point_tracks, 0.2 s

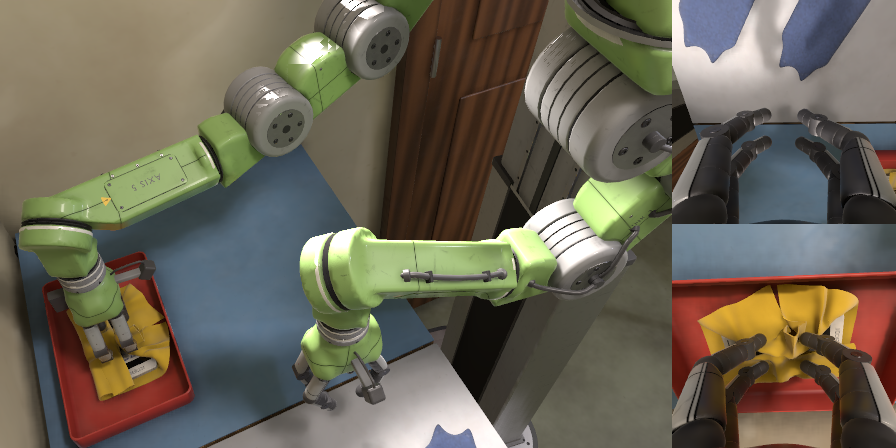R -342 169 896, -1 66 75, 43 68 -59, 36, tips 18 -27 146, 18 26 146, -18 27 146, -18 -27 147. L 6 212 770, -1 66 75, -91 30 -28, 29, tips 19 22 146, 18 -22 147, -18 -22 147, -18 22 146. Base. Camera 820, 1 -66 -75
0: (89.9, 287.8, 0.805)
1: (110.4, 318.2, 0.912)
2: (117.9, 347.0, 0.879)
3: (0.018, -0.027, 0.146)
4: (0.018, 0.026, 0.146)
5: (-0.018, 0.027, 0.146)
6: (-0.018, -0.027, 0.147)
10: (341.2, 336.7, 0.680)
11: (322.7, 389.7, 0.763)
12: (355.9, 375.9, 0.777)
13: (0.019, 0.022, 0.146)
14: (0.018, -0.022, 0.147)
15: (-0.018, -0.022, 0.147)
16: (-0.018, 0.022, 0.146)
base: (0.000, 0.000, 0.000)

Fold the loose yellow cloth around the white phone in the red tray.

0: (89.8, 287.9, 0.805)
1: (110.6, 319.5, 0.911)
2: (117.4, 345.8, 0.880)
3: (0.018, -0.023, 0.146)
4: (0.018, 0.020, 0.145)
5: (-0.018, 0.021, 0.145)
6: (-0.018, -0.021, 0.146)
10: (341.0, 336.8, 0.680)
11: (322.5, 389.8, 0.763)
12: (355.8, 376.0, 0.777)
13: (0.019, 0.023, 0.147)
14: (0.018, -0.023, 0.146)
16: (-0.018, 0.022, 0.147)
